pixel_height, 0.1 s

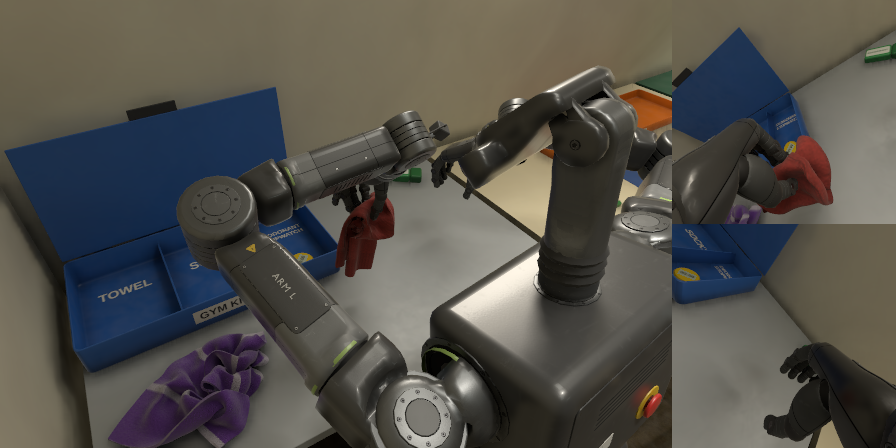R 254 623 879, 0 100 0, -73 0 68, 60, tips 15 9 124, 21 84 125, 4 84 125, -13 85 121, -28 86 109. L 45 545 706, 1 100 0, 63 -1 -77, 9, tips 13 -26 125, 20 -50 126, 5 -51 126, -13 -49 123, -28 -90 109. Base. Camera 777, -2 64 77, 100 3 0

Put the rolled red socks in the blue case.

R453186153500500501501t501500500i500500500m500500500r500500500l500500500 L369206234500500501491t503480494i499512495m500505497r500501499l500500500 B499499500
